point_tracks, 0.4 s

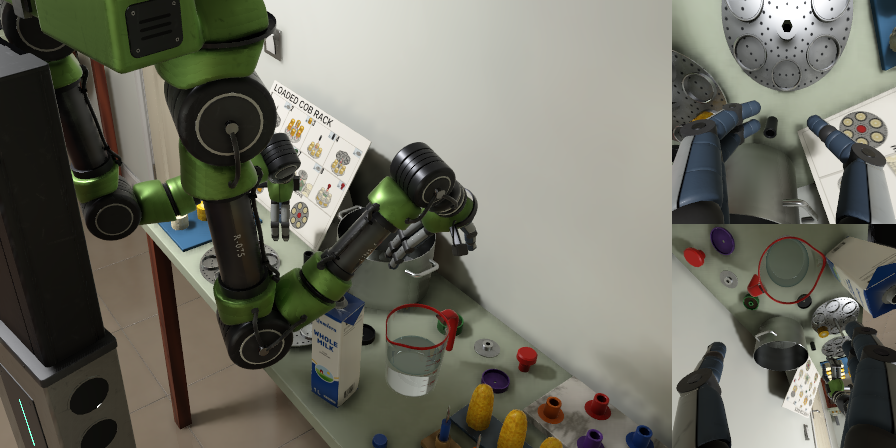R 168 46 1229, -12 57 81, -96 14 -24, 126, tips 0 -75 145, 12 74 147, -12 74 147. L -126 6 1621, -3 82 57, -2 -57 82, 51, tips 0 35 145, 12 -34 147, -12 -34 147. Base. Camera 1902, 3 -82 -57
0: (448.3, 208.9, 1.131)
1: (469.6, 243.3, 1.246)
2: (392.0, 256.0, 1.211)
3: (0.000, -0.075, 0.145)
4: (0.012, 0.074, 0.147)
5: (-0.012, 0.074, 0.147)
10: (279.7, 180.8, 1.553)
11: (281.2, 216.8, 1.650)
12: (279.8, 234.4, 1.592)
13: (0.000, 0.035, 0.145)
14: (0.012, -0.034, 0.147)
15: (-0.012, -0.034, 0.147)
base: (0.000, 0.000, 0.000)

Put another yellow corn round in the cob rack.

0: (448.5, 209.1, 1.131)
1: (469.6, 243.4, 1.246)
2: (392.0, 256.1, 1.211)
3: (0.000, -0.076, 0.146)
10: (248.9, 164.1, 1.629)
11: (253.5, 199.1, 1.727)
12: (248.5, 215.6, 1.669)
13: (0.000, 0.034, 0.145)
